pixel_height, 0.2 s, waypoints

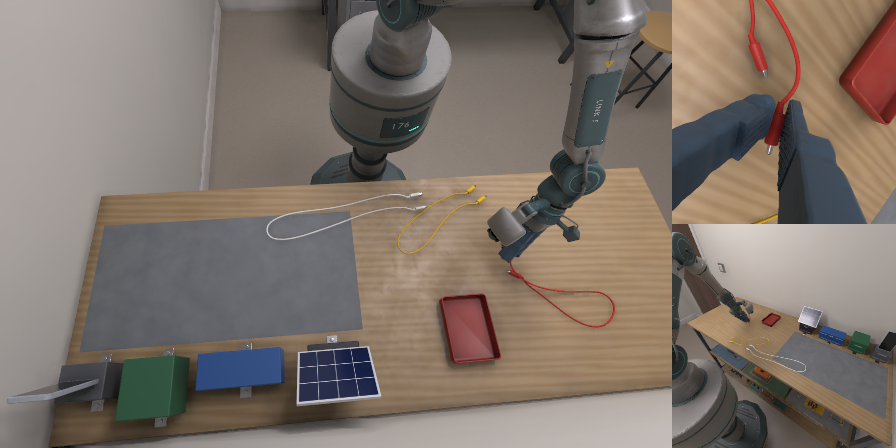R 446 790 275, -17 91 -38, -84 -34 -43, 10. Base. Camera 852, 3 91 40, 100 -4 0

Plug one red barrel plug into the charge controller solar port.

R500251067498517492498
